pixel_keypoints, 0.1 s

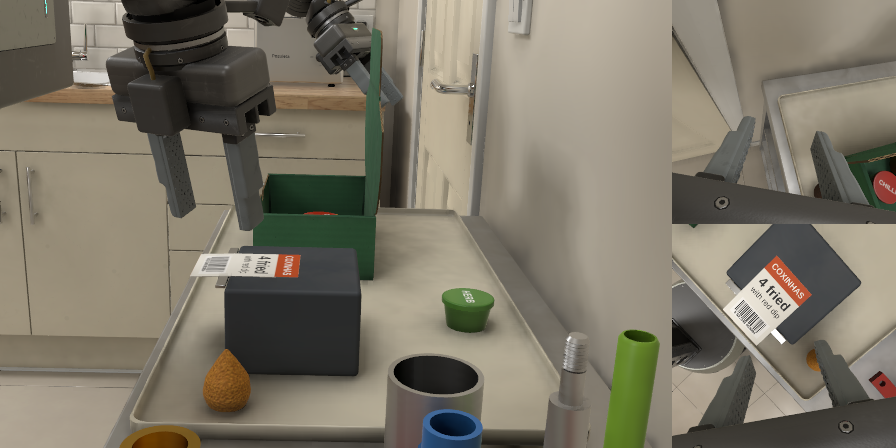R -94 -15 594, 11 87 49, 87 16 -46, 55. L 74 -186 1132, 59 80 -5, -40 24 -88, 52. Base. Camera 1147, 3 -96 -27

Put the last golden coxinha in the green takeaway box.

R347322443340539449421566445 L501214500 B500500500
